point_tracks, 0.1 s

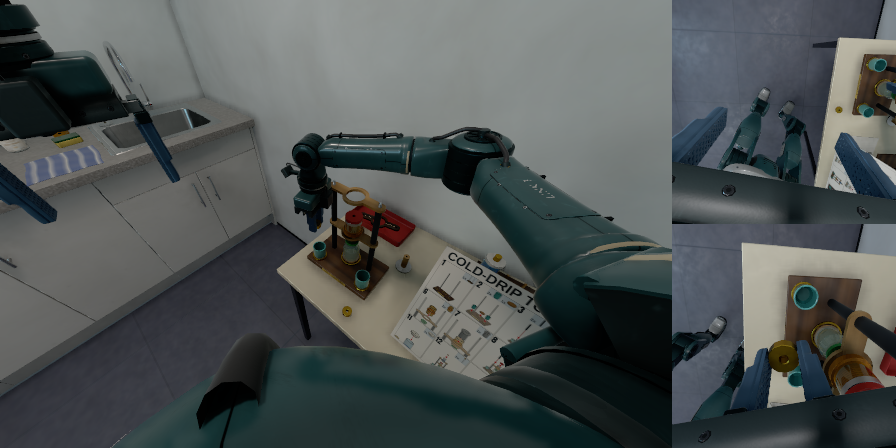R -55 -2 615, -1 71 70, 40 -64 65, 27. L -258 -41 258, 0 70 71, 79 -44 43, 110. Base. Head -18 45. Camera 667, 0 -71 -71
0: (312.2, 186.1, 0.530)
1: (311.0, 227.9, 0.599)
2: (318.9, 217.0, 0.630)
10: (0.7, 60.2, 0.173)
11: (173.3, 168.6, 0.286)
12: (33.9, 210.6, 0.230)
base: (0.000, 0.000, 0.000)
head: (-0.321, 0.784)

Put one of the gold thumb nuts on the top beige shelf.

0: (312.2, 182.2, 0.525)
1: (314.0, 221.7, 0.603)
2: (316.2, 216.7, 0.617)
10: (0.9, 60.5, 0.173)
11: (173.3, 168.8, 0.286)
12: (34.0, 210.8, 0.230)
head: (-0.322, 0.783)
